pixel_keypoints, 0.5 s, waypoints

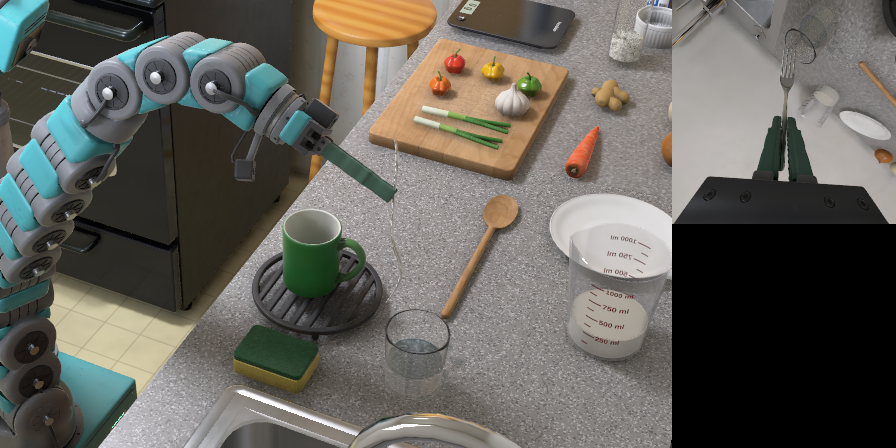R 59 -40 1341, 80 59 -7, 13 -7 99, 8. Camera 1947, 4 -79 -62

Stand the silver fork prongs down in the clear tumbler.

R473392473547496471555484462
